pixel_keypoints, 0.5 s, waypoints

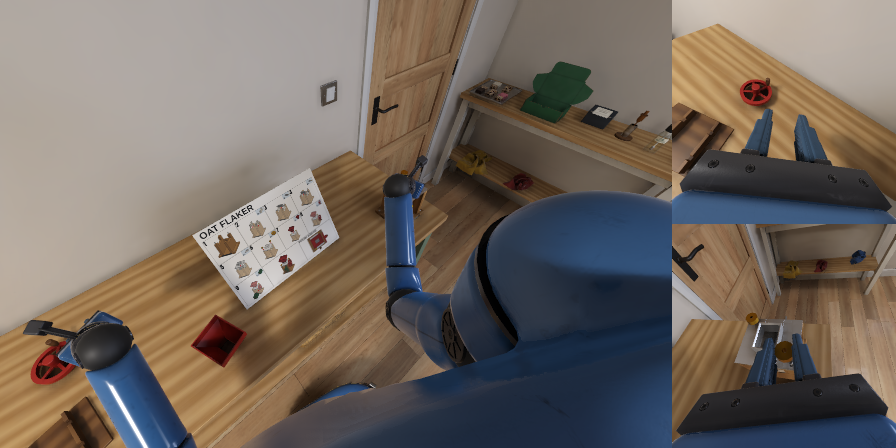R 270 -138 900, 45 -17 87, 83 44 -34, 25. L -582 250 592, -77 15 61, 33 -73 60, 33. Base. Camera 832, 0 -63 -78

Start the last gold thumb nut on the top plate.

R567450520570445516579451520 L259670501 B500500500
